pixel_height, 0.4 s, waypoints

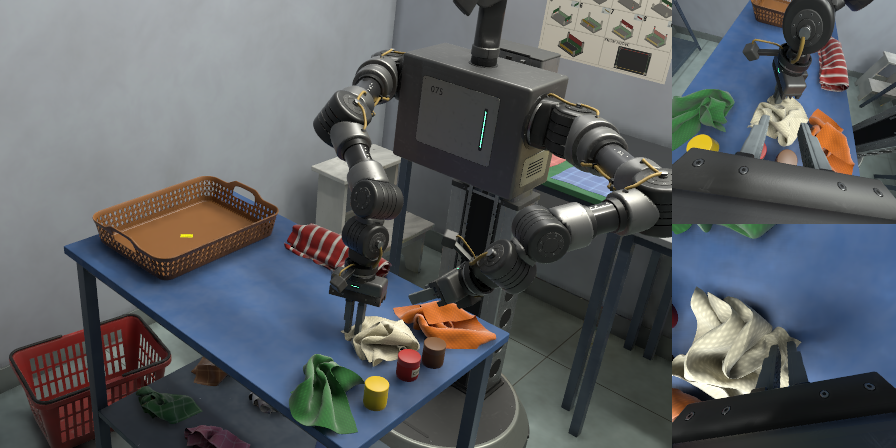R 99 933 1311, -4 99 -11, -93 0 36, 11. L 221 779 1217, -56 64 53, 69 0 73, 40. Base. Camera 947, 3 47 88, 100 -7 0

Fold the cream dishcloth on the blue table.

R352328010500500500494 L423293168 B500500500
